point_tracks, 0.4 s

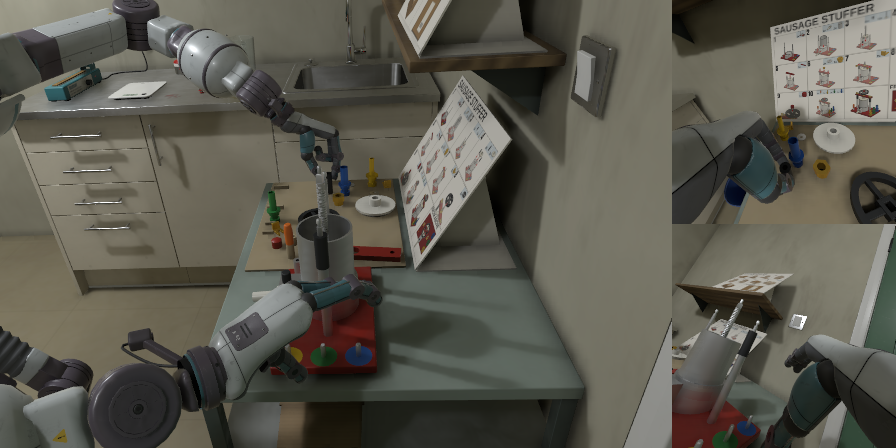R -9 141 641, 59 30 75, 60 -78 -16, 119, tips 21 -14 152, 30 130 154, 6 130 154. L -23 -125 1226, 21 95 22, -89 27 -35, 3, tips 22 -42 153, 24 -75 154, 9 -54 82. Base. Camera 1419, -6 -86 -51
0: (264.0, 317.0, 0.551)
1: (297.0, 370.8, 0.652)
2: (360.8, 290.9, 0.630)
3: (0.021, -0.014, 0.152)
4: (0.030, 0.130, 0.154)
5: (0.006, 0.130, 0.154)
10: (315.6, 125.0, 1.200)
11: (321.9, 174.1, 1.222)
12: (330.0, 171.9, 1.230)
13: (0.022, -0.042, 0.153)
14: (0.024, -0.075, 0.154)
15: (0.009, -0.054, 0.082)
base: (0.000, 0.000, 0.000)

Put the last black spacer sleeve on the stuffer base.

0: (263.9, 316.9, 0.551)
1: (297.0, 370.8, 0.652)
2: (360.8, 290.9, 0.630)
5: (0.006, 0.130, 0.155)
10: (313.0, 109.0, 1.175)
11: (319.6, 159.3, 1.198)
12: (327.0, 157.5, 1.205)
13: (0.023, -0.056, 0.148)
14: (0.026, -0.060, 0.149)
15: (0.009, -0.056, 0.078)
